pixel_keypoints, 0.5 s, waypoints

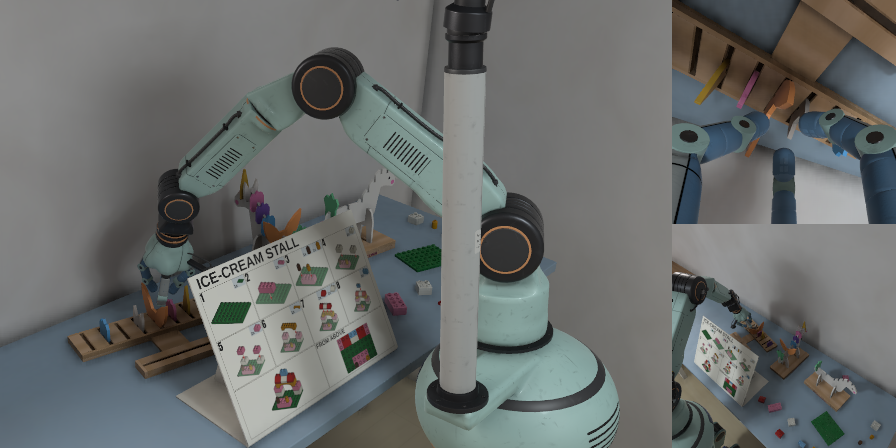R -342 133 1528, -26 72 64, -80 22 -56, 26, tips 0 -21 146, 18 11 146, -18 10 147. Base. Camera 900, 6 -90 -42

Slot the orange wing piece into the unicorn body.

R331563524336619524312629522t500500501i500500500m500500499
